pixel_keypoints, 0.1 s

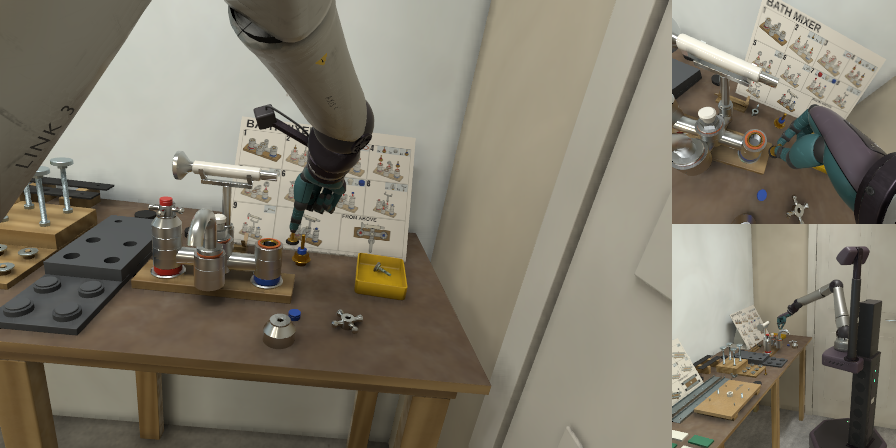R -68 -2 690, -37 84 40, 11 -39 92, 0, tips 15 40 124, 16 56 126, 6 45 63, -10 43 56, -22 42 51. Base. Camera 407, 12 -92 -36

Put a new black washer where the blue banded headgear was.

R459397528435493526437486525t501512496i502487496m500500500r500500500l500500500
